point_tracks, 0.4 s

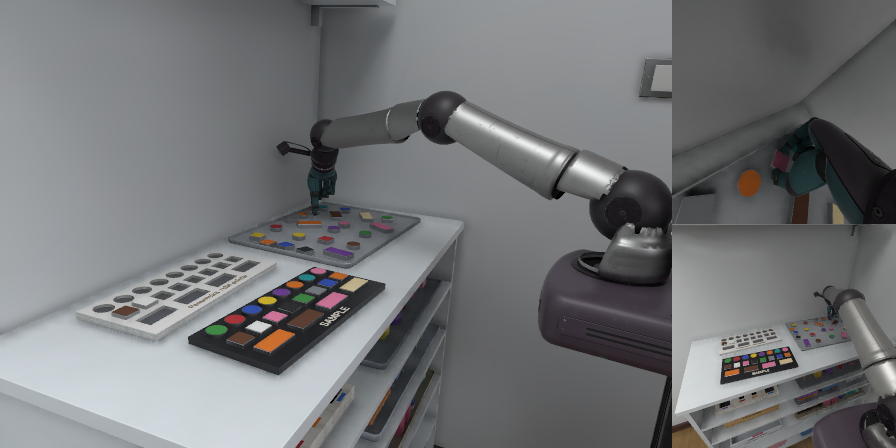R -57 -42 1424, -5 96 27, -7 -27 96, 12, tips 15 28 124, 15 67 125, 6 43 72, -9 41 64, -21 39 58. Base. Camera 362, 5 -96 -27
0: (315.5, 162.9, 1.393)
1: (313.8, 208.8, 1.409)
2: (313.4, 206.0, 1.440)
3: (0.015, 0.028, 0.124)
4: (0.015, 0.067, 0.125)
5: (0.006, 0.043, 0.072)
6: (-0.009, 0.041, 0.064)
7: (-0.021, 0.039, 0.058)
base: (0.000, 0.000, 0.000)

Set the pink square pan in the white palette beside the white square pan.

0: (315.6, 157.6, 1.388)
1: (313.8, 203.2, 1.411)
2: (313.6, 201.4, 1.430)
3: (0.016, 0.039, 0.122)
4: (0.016, 0.058, 0.122)
5: (0.006, 0.043, 0.068)
6: (-0.010, 0.040, 0.060)
7: (-0.021, 0.039, 0.054)
